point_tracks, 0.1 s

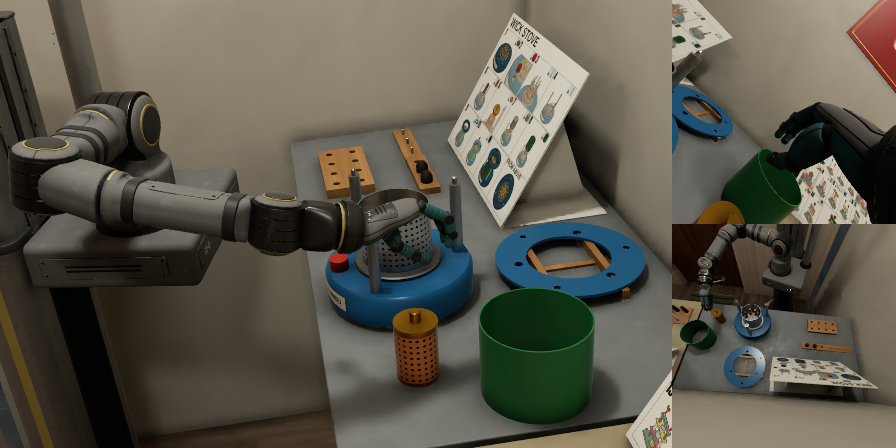R 127 30 1101, 67 58 47, 71 -68 -18, 21, tips 13 22 104, 19 56 105, 5 57 105. Base. Camera 734, -10 -88 -46
0: (373.6, 191.1, 1.045)
1: (422.1, 257.4, 1.105)
2: (445.6, 235.7, 1.098)
3: (0.013, 0.022, 0.104)
4: (0.019, 0.056, 0.105)
5: (0.005, 0.057, 0.105)
base: (0.000, 0.000, 0.000)

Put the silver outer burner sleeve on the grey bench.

0: (353.9, 158.2, 1.077)
1: (395.7, 225.7, 1.142)
2: (418.2, 204.3, 1.140)
